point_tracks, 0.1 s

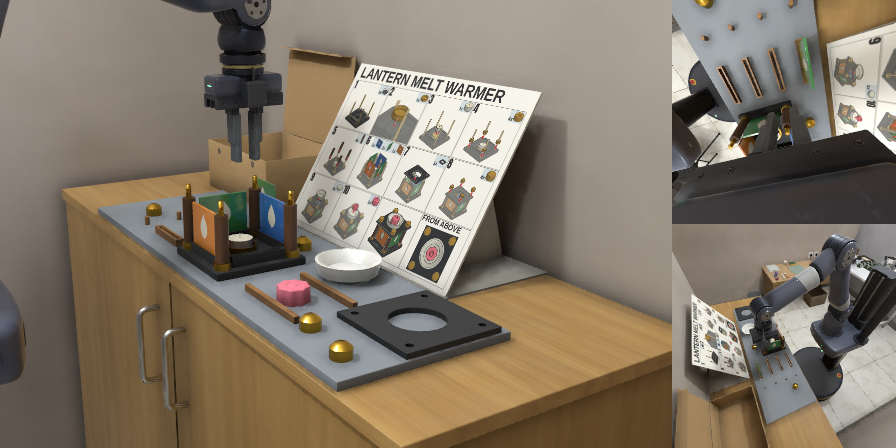R -140 -110 1298, 0 96 28, 84 -15 52, 20. Base. Camera 414, 1 -96 -29
0: (242.2, 73.6, 1.265)
1: (232.8, 153.3, 1.288)
2: (256.0, 150.6, 1.309)
base: (0.000, 0.000, 0.000)

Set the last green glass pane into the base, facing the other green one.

0: (255.5, 76.8, 1.313)
1: (246.2, 153.6, 1.337)
2: (268.5, 150.9, 1.358)
